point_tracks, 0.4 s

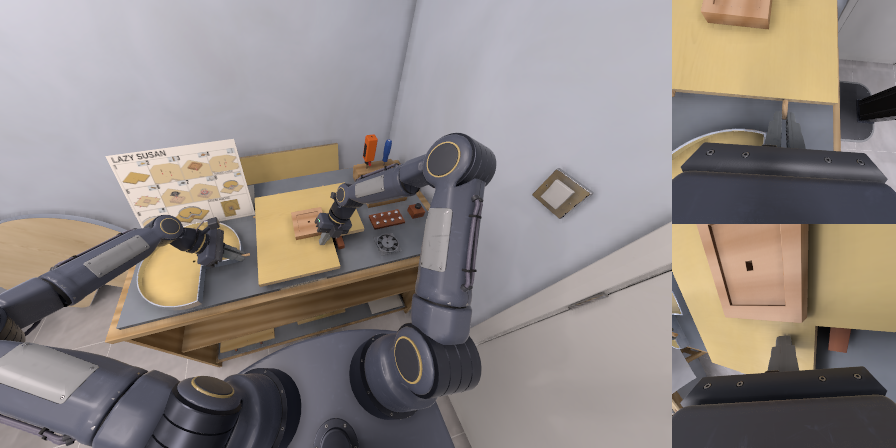R -47 61 800, -41 65 64, 87 8 48, 0. L -315 104 734, 56 39 73, 25 76 -60, 6. Base. Head -14 52. Camera 740, 0 -62 -79
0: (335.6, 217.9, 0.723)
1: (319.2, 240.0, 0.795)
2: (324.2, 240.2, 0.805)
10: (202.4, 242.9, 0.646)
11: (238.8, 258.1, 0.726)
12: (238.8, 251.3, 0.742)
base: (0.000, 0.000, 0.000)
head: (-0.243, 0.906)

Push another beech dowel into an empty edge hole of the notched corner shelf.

0: (335.5, 221.2, 0.736)
1: (319.7, 242.7, 0.809)
2: (324.7, 242.9, 0.818)
10: (203.0, 242.0, 0.649)
11: (239.3, 256.4, 0.730)
12: (239.3, 251.3, 0.742)
